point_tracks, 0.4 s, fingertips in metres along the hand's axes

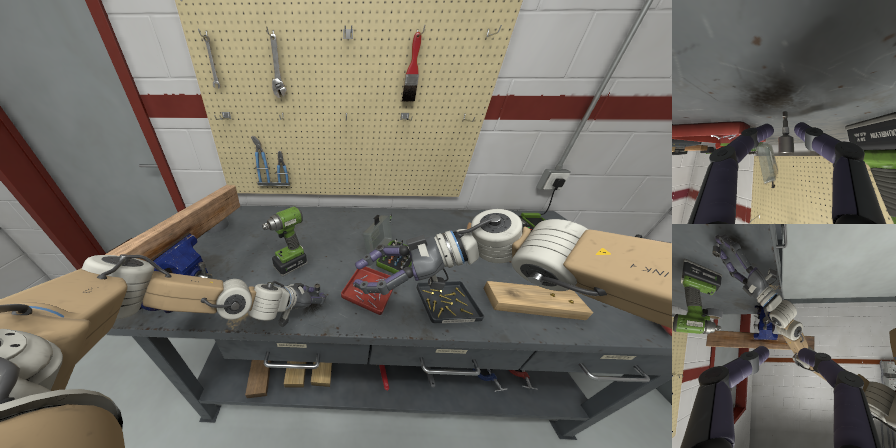R 50 96 452, -88 33 34, -13 53 -84, 33, tips 0 -25 146, 0 24 146. L -65 222 751, 42 17 89, -84 -30 46, 23, tips 0 20 146, 0 -20 147. Camera 628, 0 -83 -55
0: (422.9, 255.2, 0.411)
1: (361.2, 263.1, 0.475)
2: (360.2, 282.4, 0.430)
3 thumb: (0.000, -0.025, 0.146)
4 index: (0.000, 0.024, 0.146)
10: (293.4, 295.3, 0.644)
11: (309.7, 288.6, 0.761)
12: (320.4, 294.4, 0.741)
13 thumb: (0.000, 0.020, 0.146)
14 index: (0.000, -0.020, 0.147)

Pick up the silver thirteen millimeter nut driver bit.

0: (422.9, 255.2, 0.411)
1: (361.2, 263.0, 0.475)
2: (360.2, 282.4, 0.430)
3 thumb: (0.000, -0.026, 0.146)
4 index: (0.000, 0.025, 0.146)
10: (294.6, 295.6, 0.651)
11: (310.5, 288.9, 0.768)
12: (321.1, 294.7, 0.748)
14 index: (0.000, -0.020, 0.146)
